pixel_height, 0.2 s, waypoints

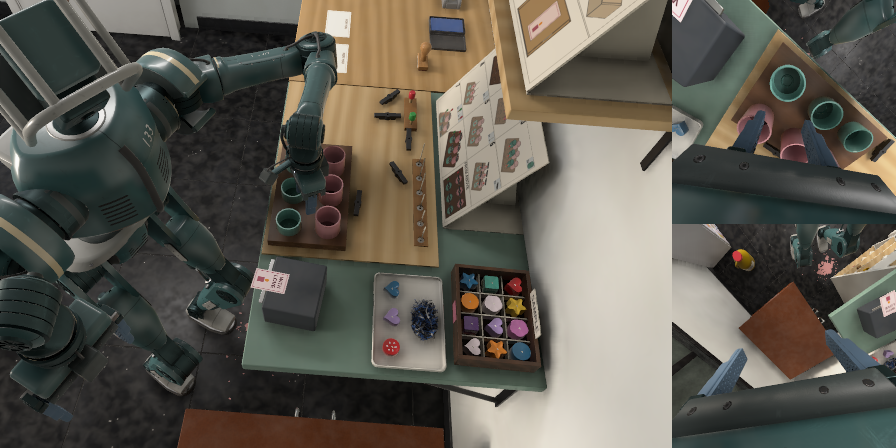R -299 715 208, 0 100 0, 48 0 88, 110. L -29 916 650, 0 100 0, -36 0 93, 52. Base. Camera 1031, 3 84 54, 100 -4 0

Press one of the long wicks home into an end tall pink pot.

R094372317 L325186128500500500466 B500500500
